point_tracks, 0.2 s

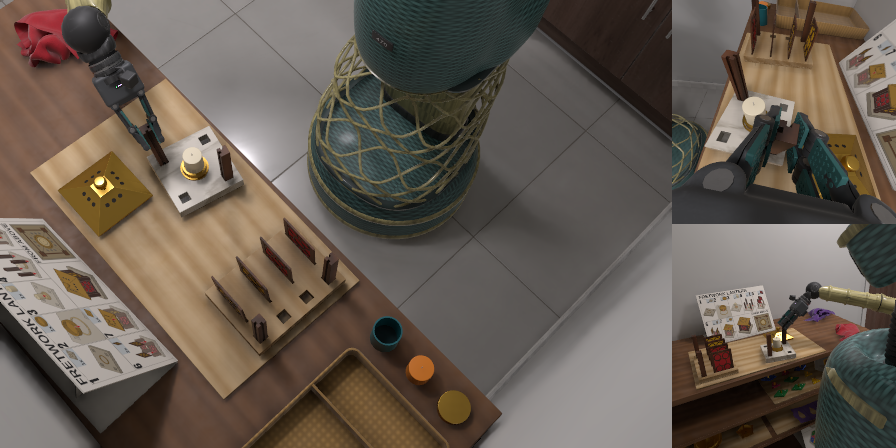R -371 -174 1526, 41 81 41, -84 51 -17, 19. Camera 1506, 6 -38 -92
0: (116.5, 81.6, 1.477)
1: (157.1, 130.4, 1.529)
2: (139.7, 140.1, 1.523)

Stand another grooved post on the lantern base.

0: (119.6, 82.1, 1.478)
1: (156.5, 132.5, 1.532)
2: (143.5, 139.6, 1.527)
